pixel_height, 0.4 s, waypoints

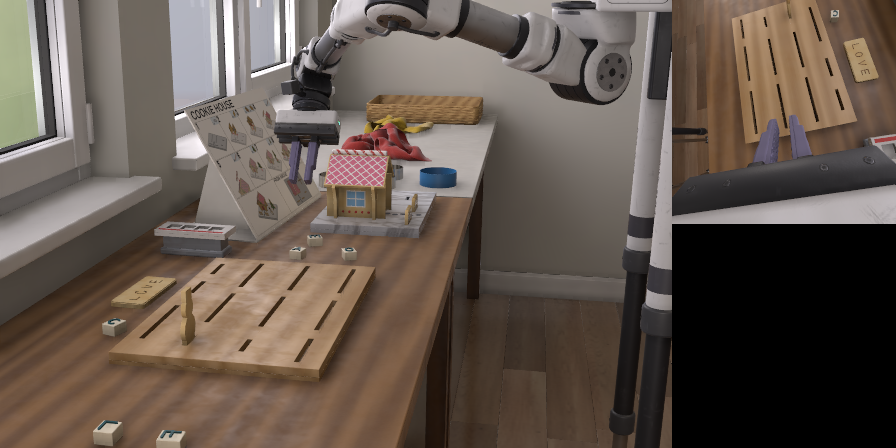R -64 331 1555, -12 81 -57, -98 0 21, 16. Base. Camera 511, 0 26 97, 100 0 0

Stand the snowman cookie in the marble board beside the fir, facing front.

R265197172 B500500500
